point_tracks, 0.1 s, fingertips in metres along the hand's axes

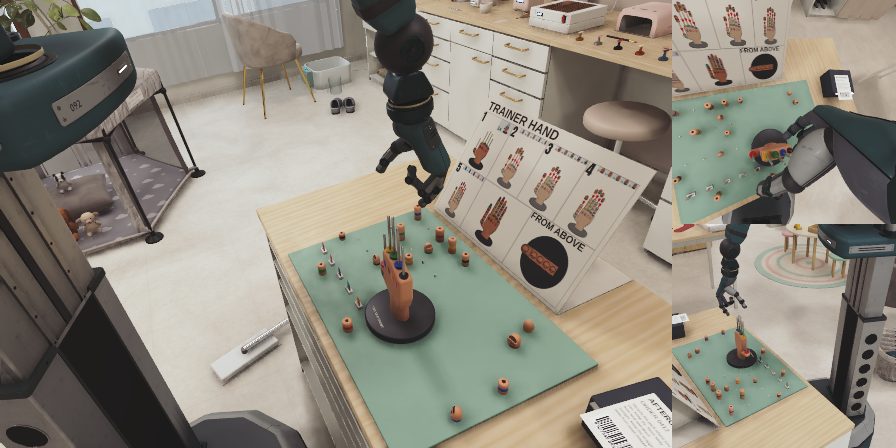R 112 -66 748, -34 50 80, 76 64 -8, 50, tips 15 2 125, 16 91 125, 6 44 74. Base. Camera 685, -12 -80 -58
0: (440.8, 135.8, 0.652)
1: (386.4, 169.8, 0.751)
2: (419.2, 196.7, 0.745)
3 thumb: (0.015, 0.002, 0.125)
4 index: (0.016, 0.091, 0.125)
5 middle: (0.006, 0.044, 0.074)
base: (0.000, 0.000, 0.000)

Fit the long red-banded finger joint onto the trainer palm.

0: (446.1, 107.4, 0.684)
1: (396.5, 156.2, 0.770)
2: (427.2, 170.7, 0.772)
3 thumb: (0.015, 0.013, 0.125)
4 index: (0.016, 0.079, 0.125)
